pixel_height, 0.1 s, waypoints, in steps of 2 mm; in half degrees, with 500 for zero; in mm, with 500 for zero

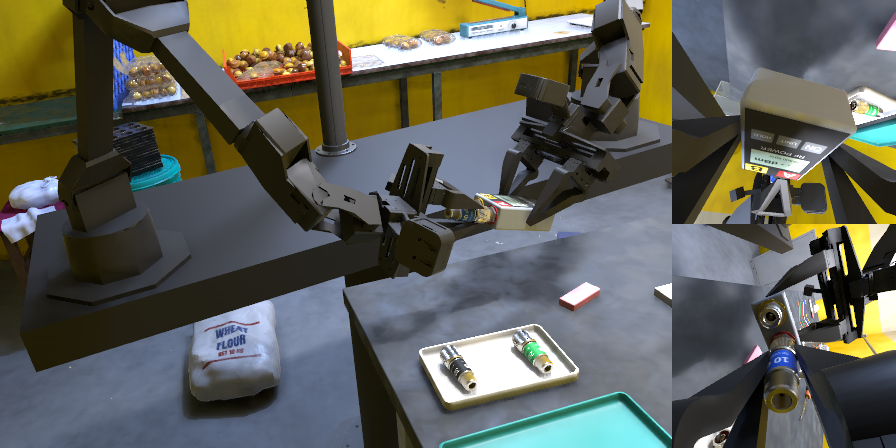R 131 313 618, 88 32 35, 31 -95 8, 19. L 198 332 664, -68 67 -29, 39 -1 -92, 54. Camera 1245, -5 45 89, 99 10 0

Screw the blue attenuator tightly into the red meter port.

R472215466557521524490 L517207456500501500490
